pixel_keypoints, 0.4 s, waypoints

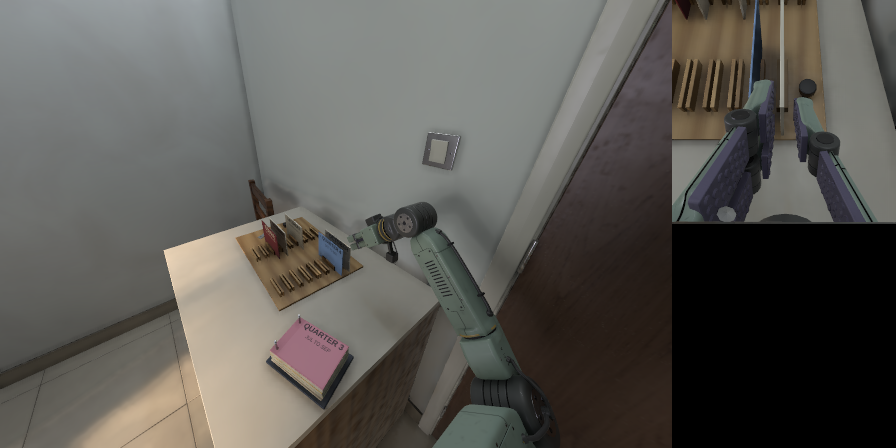R 65 54 701, -44 26 86, 81 -29 51, 14. Base. Camera 553, 0 -86 -50

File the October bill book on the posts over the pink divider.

R533525580508538569516532568
